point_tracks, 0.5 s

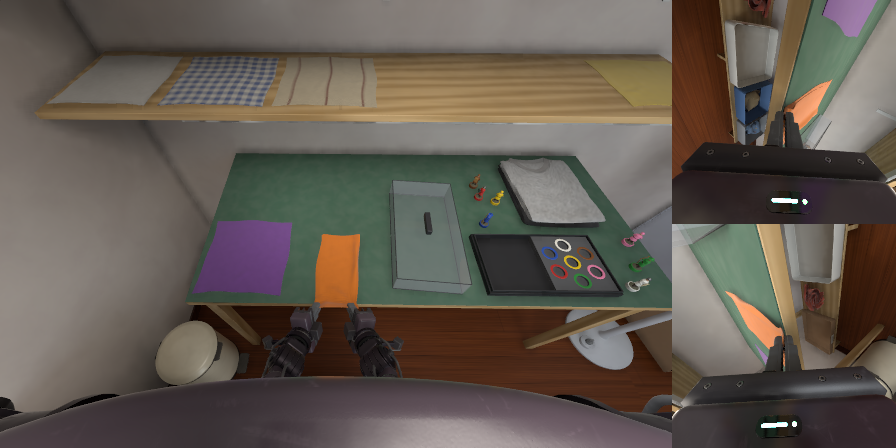R 46 254 810, -24 -34 91, -14 94 31, 2. L -60 253 810, 26 -34 90, -13 -94 -32, 3. Base. Head 0 54. Camera 822, 0 -58 -81
0: (363.7, 336.0, 0.701)
1: (350.7, 304.1, 0.807)
2: (349.6, 310.4, 0.814)
10: (300.2, 335.3, 0.702)
11: (314.7, 303.6, 0.807)
12: (315.8, 309.9, 0.814)
base: (0.000, 0.000, 0.000)
head: (0.002, 0.950)

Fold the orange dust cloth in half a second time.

0: (368.5, 334.2, 0.623)
1: (352.2, 309.3, 0.737)
2: (351.4, 316.5, 0.739)
10: (294.8, 332.7, 0.624)
11: (312.7, 308.3, 0.738)
12: (313.4, 315.4, 0.740)
head: (0.004, 0.951)
